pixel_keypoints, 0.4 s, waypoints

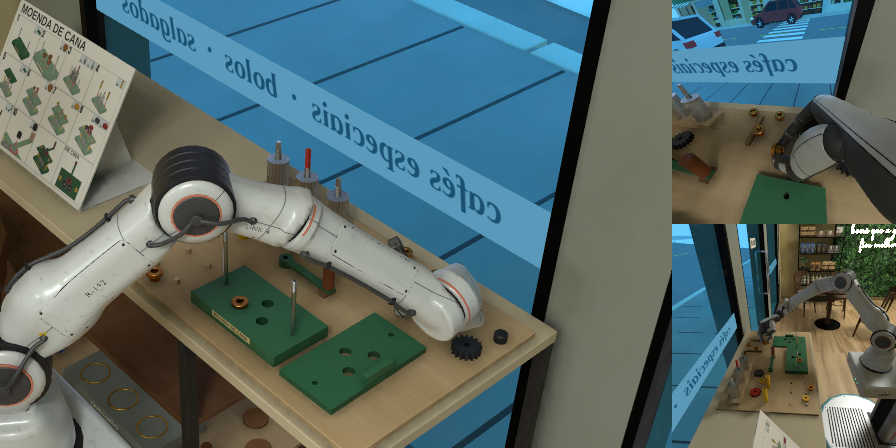R 129 140 1812, -46 33 82, 76 -33 56, 5, tips 22 49 176, 22 86 178, 10 64 89, -15 61 79, -31 60 72. Base. Camera 1176, 5 -82 -57

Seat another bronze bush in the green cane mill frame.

R611594502569627502578620501t501505499i501494498m500499501r500501500l501499501 B500500500
